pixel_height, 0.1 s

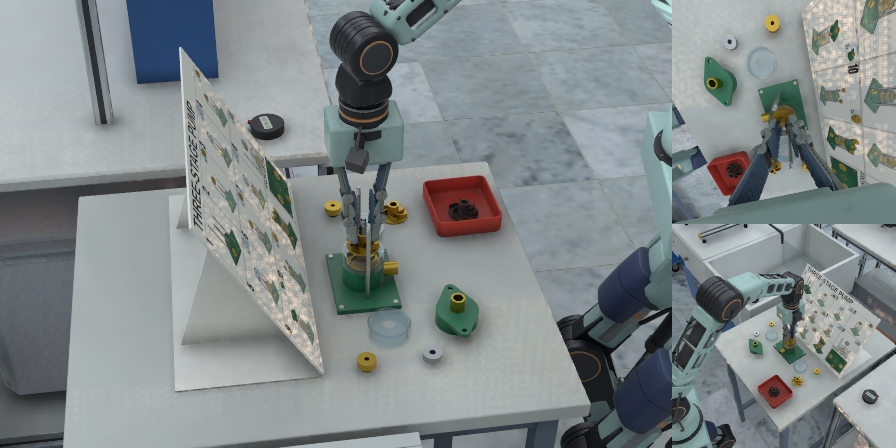R 33 955 1202, 1 100 0, -99 1 -15, 16. Base. Camera 1059, 0 62 78, 100 0 0

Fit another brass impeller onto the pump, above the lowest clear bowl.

R362229097500500500491 B500500500
